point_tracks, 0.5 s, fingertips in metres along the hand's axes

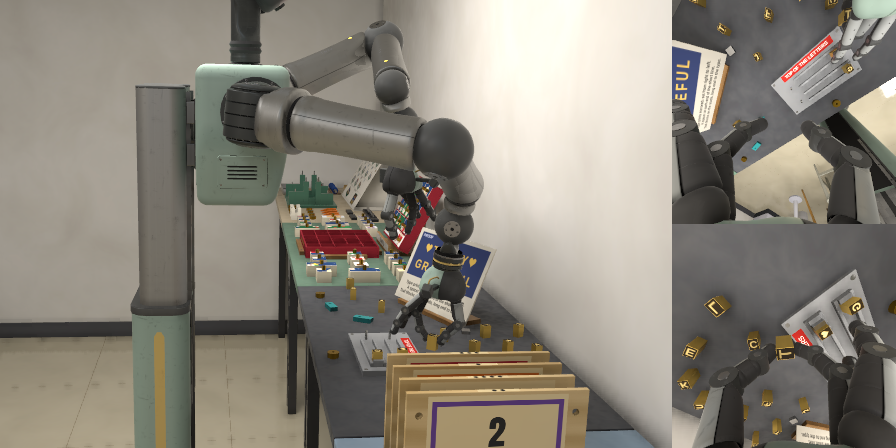R 200 227 1640, -14 96 24, -89 -23 39, 15, tips 0 -16 145, 23 79 145, 0 16 146, -23 79 145. L 144 12 1778, 2 97 24, -62 20 -76, 38, tips 0 29 145, 23 -102 130, 0 -27 146, -23 -102 129. Base. Camera 611, 2 -98 -19
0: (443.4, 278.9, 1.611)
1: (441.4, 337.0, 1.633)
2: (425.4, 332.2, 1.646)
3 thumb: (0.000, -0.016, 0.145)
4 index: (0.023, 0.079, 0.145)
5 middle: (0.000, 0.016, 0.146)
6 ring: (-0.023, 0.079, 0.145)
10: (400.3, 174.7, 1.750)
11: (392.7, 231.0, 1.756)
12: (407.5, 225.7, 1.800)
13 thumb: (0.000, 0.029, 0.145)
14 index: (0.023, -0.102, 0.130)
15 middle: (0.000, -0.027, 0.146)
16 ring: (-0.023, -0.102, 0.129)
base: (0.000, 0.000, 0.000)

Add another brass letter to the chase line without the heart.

0: (413.5, 273.4, 1.675)
1: (406.1, 328.7, 1.697)
2: (396.9, 327.2, 1.694)
3 thumb: (0.000, -0.004, 0.140)
4 index: (0.023, 0.078, 0.145)
5 middle: (0.000, 0.000, 0.140)
6 ring: (-0.023, 0.078, 0.145)
10: (417.7, 164.3, 1.888)
11: (416.3, 217.1, 1.890)
12: (413.3, 211.1, 1.947)
14 index: (0.023, -0.104, 0.128)
